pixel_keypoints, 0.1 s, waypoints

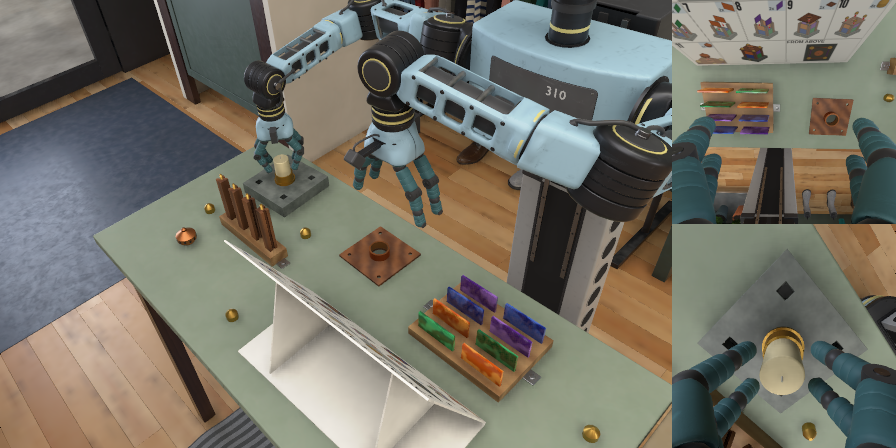R -129 -149 1376, 10 71 70, 99 -11 -3, 45, tips 19 -31 131, 19 31 131, -19 30 131, -19 -31 131. L 93 -46 898, 10 73 67, -67 -45 59, 112, tips 19 66 131, 19 -66 131, -19 -66 131, -19 66 131. Base. Camera 895, -10 -73 -67

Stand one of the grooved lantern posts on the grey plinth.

R434327480432394481454389481t500505500i500494500m500496500r500504500 L557358500529430500591483500 B500500500
